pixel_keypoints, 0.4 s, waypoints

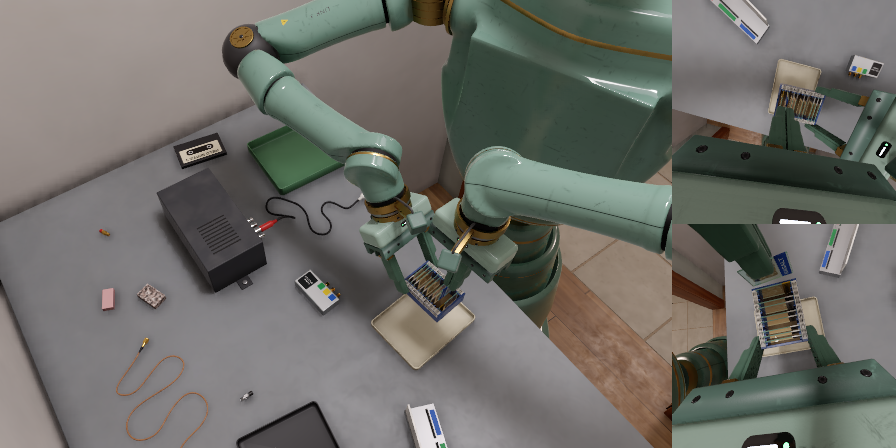R 130 79 948, 37 81 45, -75 55 -37, 59. L 175 82 868, -10 64 76, -65 -62 44, 0. Base. Camera 947, 0 -57 -82

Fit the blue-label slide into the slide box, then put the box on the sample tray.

R554481499592554497564589502 L633504513606574511616587512 B500500500
